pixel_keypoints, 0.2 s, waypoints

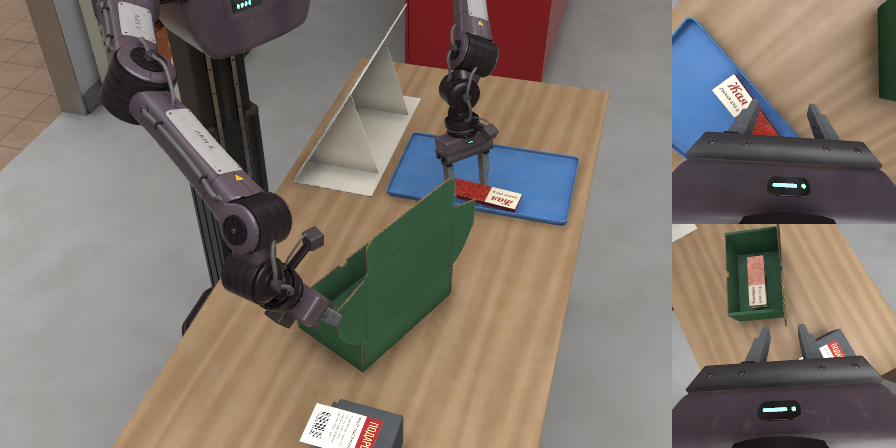R -21 135 1262, 43 32 84, 72 43 -54, 40. L 277 -82 1701, 16 86 48, -89 33 -31, 69. Base. Camera 1168, -5 -75 -66

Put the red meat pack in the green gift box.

R448599500 L628359515622448512649420521 B500500500
